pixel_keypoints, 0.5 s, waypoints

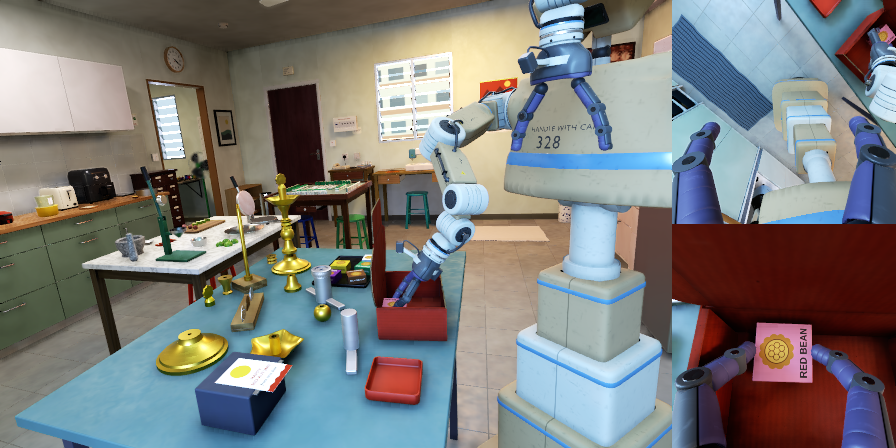R 149 193 951, -53 79 31, 20 -24 95, 53, tips 0 -35 146, 0 34 147. L 364 -135 634, 9 97 23, -48 -16 86, 126, tips 0 75 146, 0 -74 147. Base. Camera 1277, -9 -97 -23

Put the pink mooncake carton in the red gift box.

R587564504559626512559610497t500510498i500484497 B500500500
